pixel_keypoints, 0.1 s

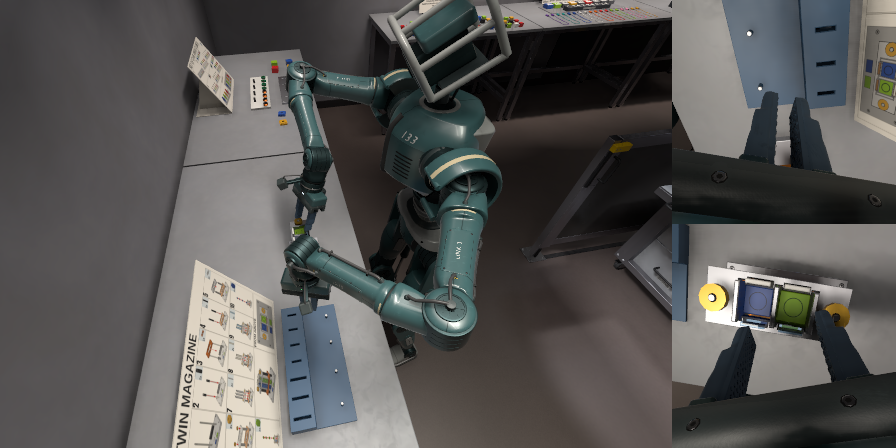R -98 -11 981, -24 76 61, -53 -63 57, 50. L -65 203 825, 2 69 73, -99 -11 12, 12. Base. Camera 919, -1 -67 -74

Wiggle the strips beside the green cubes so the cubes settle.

R474441501478501503461486493 L469578500 B500500500
